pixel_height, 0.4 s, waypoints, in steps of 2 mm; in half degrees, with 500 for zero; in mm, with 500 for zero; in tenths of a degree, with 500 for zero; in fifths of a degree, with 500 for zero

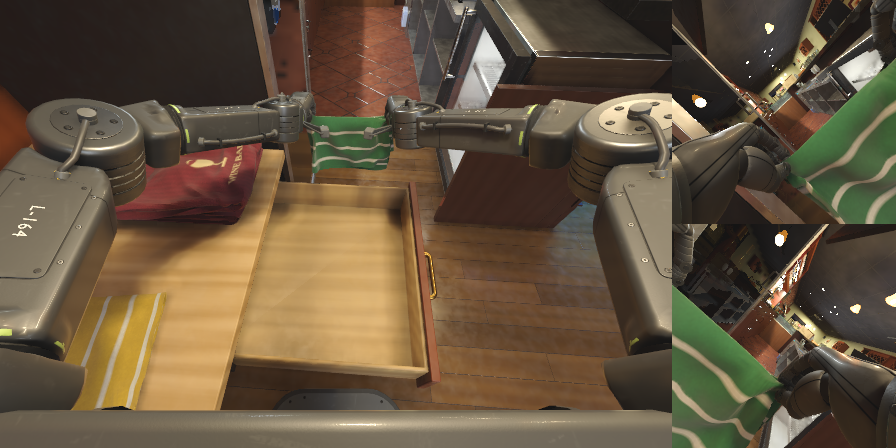R 134 428 612, 2 88 47, 3 -47 88, 0, tips 13 41 101, 19 52 106, 4 51 106, -11 43 102, -23 44 92. L -67 429 627, 7 88 46, -12 47 -88, 0, tips 13 -45 99, 19 -51 106, 2 -48 105, -10 -43 102, -23 -45 92. Base. Head 0 54. Camera 1327, 0 82 58, 100 0 0

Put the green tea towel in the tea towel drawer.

R384142413501500500500t506530478i498474487m500486493r500500500l500500500 L311139413501500500500t506475481i497525488m502510494r500500500 B500500500 E500500
